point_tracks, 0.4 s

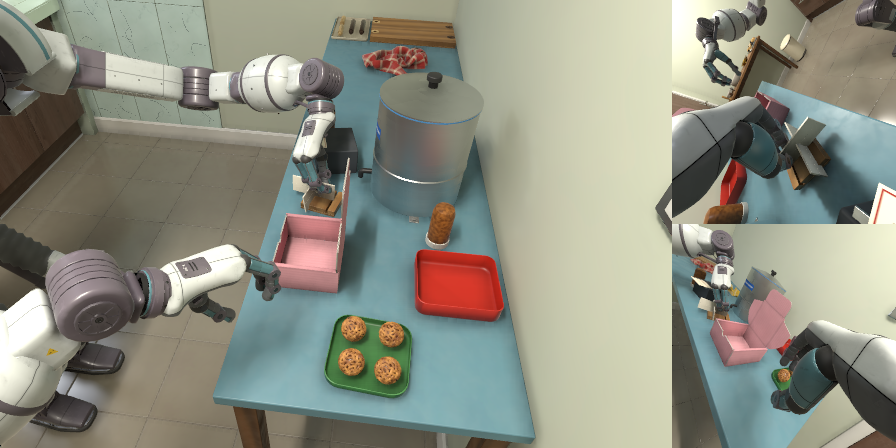R -148 123 746, 28 55 79, 79 -60 14, 48, tips 21 24 153, 30 92 154, 6 93 154. L -32 -96 1132, 33 81 48, 45 -58 68, 1, tips 22 -45 153, 30 -68 154, 6 -66 155. Base. Camera 759, 4 -73 -68
0: (206.3, 263.1, 0.652)
1: (226.1, 311.9, 0.741)
2: (260.4, 285.6, 0.751)
3: (0.021, 0.024, 0.153)
4: (0.030, 0.092, 0.154)
5: (0.006, 0.093, 0.154)
10: (304.7, 140.1, 1.074)
11: (324.1, 181.9, 1.139)
12: (320.1, 186.3, 1.125)
13: (0.022, -0.045, 0.153)
14: (0.030, -0.068, 0.154)
15: (0.006, -0.066, 0.155)
base: (0.000, 0.000, 0.000)

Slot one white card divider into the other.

0: (206.4, 263.2, 0.652)
1: (226.2, 311.9, 0.742)
2: (260.4, 285.7, 0.751)
3: (0.022, 0.024, 0.153)
10: (304.7, 140.3, 1.074)
11: (325.0, 181.0, 1.143)
12: (319.3, 187.4, 1.122)
13: (0.022, -0.039, 0.153)
14: (0.030, -0.074, 0.154)
15: (0.006, -0.073, 0.155)
